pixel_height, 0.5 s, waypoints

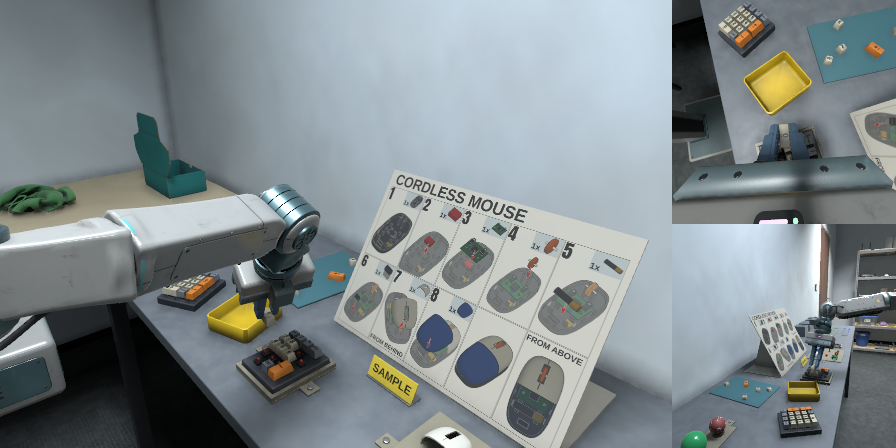R -115 418 665, -22 87 44, 89 -1 46, 14. Camera 505, 0 38 93, 100 1 0

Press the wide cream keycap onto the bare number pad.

R255339062499475501498
